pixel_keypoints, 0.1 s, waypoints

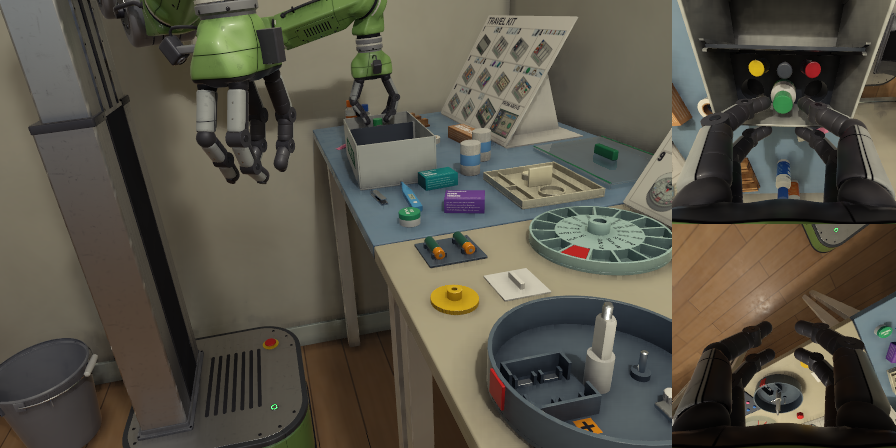R -87 -65 529, 11 90 42, 40 -42 81, 24, tips 18 -20 147, 18 20 147, -18 20 147, -18 -19 146. L 94 -257 1161, 12 90 42, -99 14 -2, 29, tips 18 22 147, 18 -23 147, -18 -22 146, -18 22 146. Base. Camera 1147, -11 -90 -41

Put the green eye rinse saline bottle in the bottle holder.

R397236501407420496430399503t500499500i500500500m500500500r500499501 L534259508526339508549335508t500500500i500499500m500500500r500500500 B500500500
